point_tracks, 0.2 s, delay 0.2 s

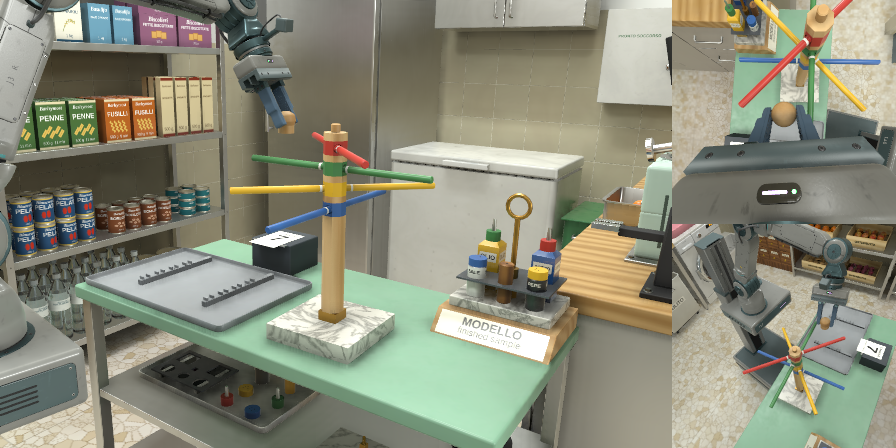R -95 -194 1113, 42 91 3, -44 23 -87, 33. Base. Camera 482, 2 -97 -26
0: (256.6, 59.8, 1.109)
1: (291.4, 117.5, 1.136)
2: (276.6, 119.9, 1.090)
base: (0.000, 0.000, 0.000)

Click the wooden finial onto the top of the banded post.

0: (276.4, 32.9, 1.034)
1: (311.2, 95.6, 1.050)
2: (296.7, 96.8, 1.015)
